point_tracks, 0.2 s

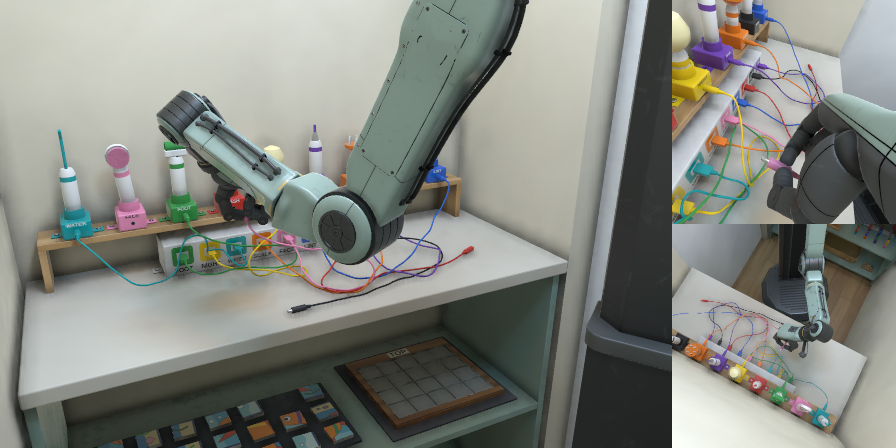R -170 -5 1127, -19 76 62, 95 -2 32, 0, tips 23 43 128, 25 66 131, 8 54 75, -14 52 67. Base. Camera 533, -2 -94 -35
0: (252.6, 168.8, 1.053)
1: (240.7, 220.4, 1.124)
2: (251.1, 220.3, 1.130)
3: (0.023, 0.043, 0.128)
4: (0.025, 0.066, 0.131)
5: (0.008, 0.054, 0.075)
6: (-0.014, 0.052, 0.067)
base: (0.000, 0.000, 0.000)

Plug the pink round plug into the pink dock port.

0: (250.5, 169.3, 1.051)
1: (238.1, 221.2, 1.121)
2: (248.5, 221.0, 1.127)
3: (0.025, 0.055, 0.123)
4: (0.027, 0.054, 0.123)
5: (0.008, 0.054, 0.074)
